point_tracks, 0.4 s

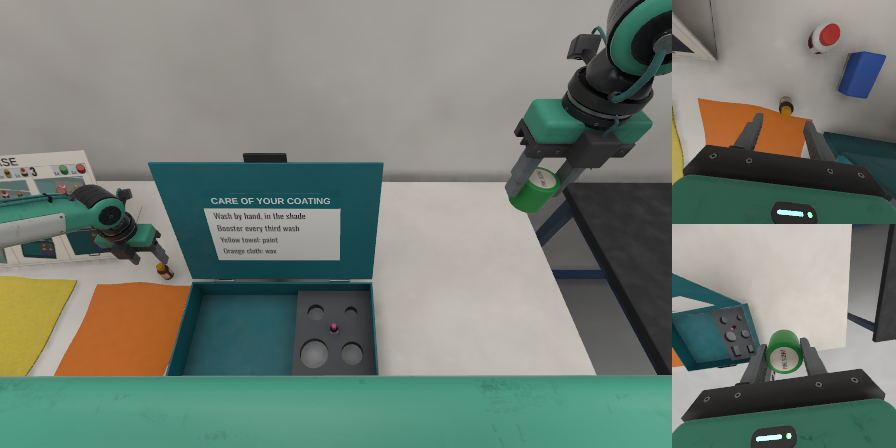R 273 -52 435, 0 58 82, 100 0 0, 47. L -462 87 784, 1 58 82, 100 -2 0, 60. Base. Head 0 54. Camera 789, 0 -58 -82
0: (591.5, 109.2, 0.337)
1: (509.3, 185.3, 0.435)
2: (557.8, 185.3, 0.435)
10: (121.7, 231.2, 0.686)
11: (164.9, 257.7, 0.785)
12: (132.6, 258.3, 0.784)
base: (0.000, 0.000, 0.000)
head: (-0.002, 0.951)

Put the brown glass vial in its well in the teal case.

0: (591.7, 109.1, 0.336)
1: (512.2, 185.2, 0.434)
2: (555.1, 185.2, 0.434)
10: (132.0, 237.1, 0.711)
11: (172.2, 262.3, 0.809)
12: (140.8, 262.5, 0.808)
